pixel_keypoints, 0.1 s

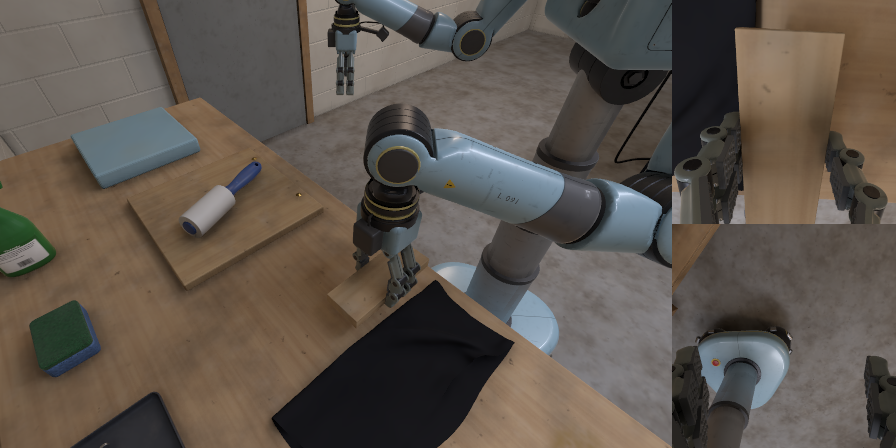R 29 -384 960, 2 71 70, 8 -70 71, 104. L 65 83 519, 0 71 70, -68 -51 53, 57. Camera 1388, -2 -71 -70

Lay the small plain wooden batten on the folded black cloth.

R509222500508306500510279500 L588532430556594440593640445
